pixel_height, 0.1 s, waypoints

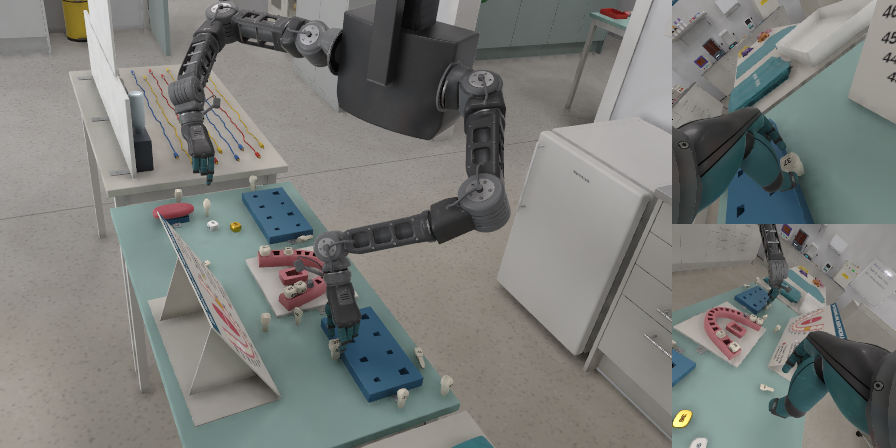R -274 841 1457, 0 100 0, 43 0 -90, 29, tips 15 17 124, 15 77 125, 6 44 74, -10 40 66. L 97 1023 1056, 0 100 0, -40 0 92, 23, tips 15 -20 124, 15 -74 125, 6 -43 74, -10 -40 66. Base. Camera 1082, 5 55 83, 100 -9 0

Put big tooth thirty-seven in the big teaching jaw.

R204174240500499500499t500500500i500500500m500500500r500500500 L335343045500500500503t500502500i500499500m500500500r500500500
